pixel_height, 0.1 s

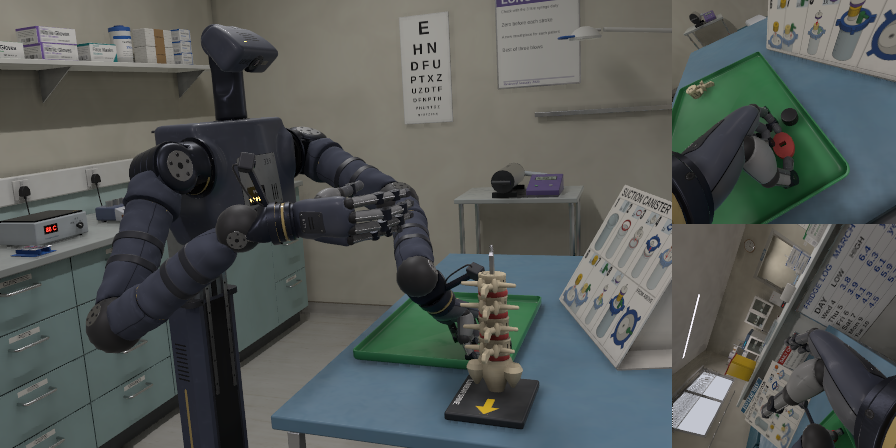R 57 139 1055, 83 -17 54, 56 9 -83, 96, tips 15 -12 123, 21 106 124, 4 106 125, -13 107 122, -28 104 102. L 245 491 1244, 30 94 -18, -50 0 -86, 25, tips 17 -18 107, 16 -74 108, 6 -44 69, -10 -40 61, -21 -40 55. Camera 492, -1 17 99, 100 7 0

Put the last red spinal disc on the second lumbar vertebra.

R379191354 L483356000500500500485t500493498i501509498m500500497r500500497l500500498
